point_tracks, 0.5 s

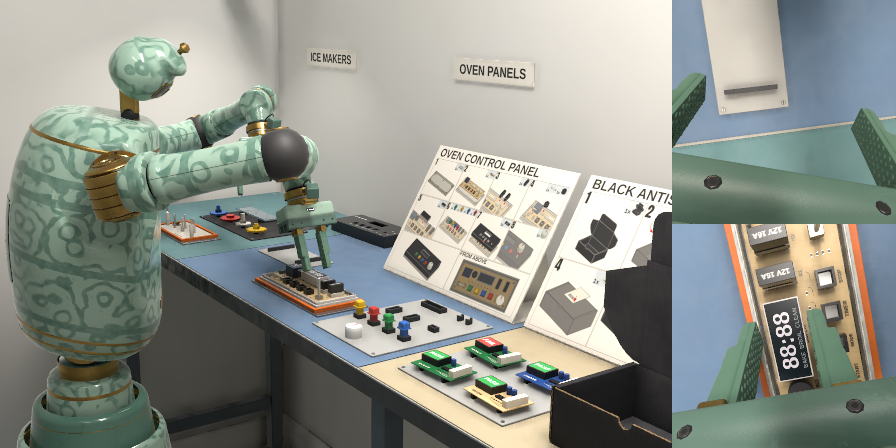R -39 80 1808, 22 97 -14, -85 12 -51, 35. L -163 -83 2105, 10 98 -18, -97 6 -23, 110. Base. Camera 556, 0 -97 -23
0: (302.6, 205.1, 1.825)
1: (327.0, 260.9, 1.822)
2: (303.4, 264.8, 1.795)
10: (260.8, 138.1, 2.127)
11: (237.5, 189.0, 2.091)
12: (292.6, 186.2, 2.120)
base: (0.000, 0.000, 0.000)

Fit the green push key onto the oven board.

0: (325.9, 202.3, 1.733)
1: (350.6, 261.3, 1.730)
2: (328.1, 265.1, 1.705)
10: (260.7, 138.1, 2.127)
11: (237.4, 189.0, 2.090)
12: (292.5, 186.3, 2.119)
